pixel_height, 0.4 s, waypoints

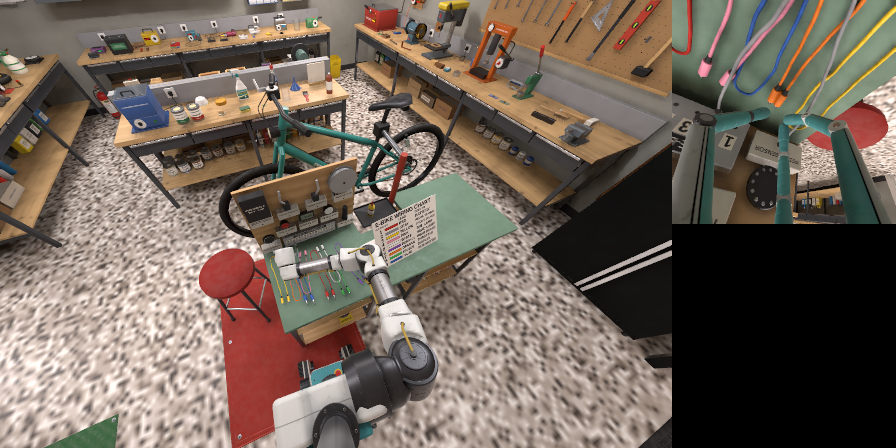R -303 1109 577, -27 87 40, -91 -10 -40, 15, tips 0 -29 200, 5 3 200, -6 4 199. Base. Camera 1166, -1 80 59, 100 1 0

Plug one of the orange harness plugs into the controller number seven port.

R281262025499501500499t500500500i499499500m500500500 B500500500
